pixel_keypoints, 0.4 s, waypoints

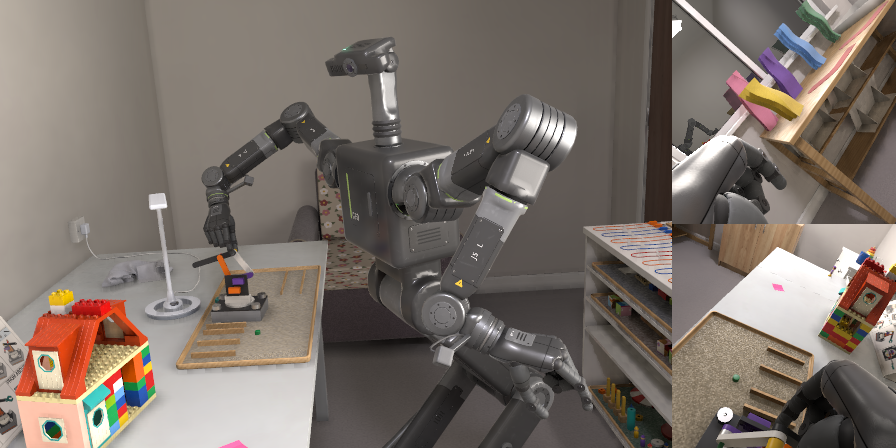R -292 74 1860, 30 94 16, -12 20 -97, 9, tips 15 29 124, 16 62 125, 7 43 74, -10 41 66, -22 39 59. L 340 274 981, 50 86 13, -73 34 59, 35, tips 15 -12 124, 15 -81 125, 7 -44 74, -10 -41 66, -22 -39 60. Base. Camera 696, -7 -97 -24

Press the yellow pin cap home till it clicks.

R383478500398536498396538502t507547473i510457472m500500496r500500496l501501496 L688672499707776501744765499t499501500i500500500m499500499r500500500l500500500 B500500500
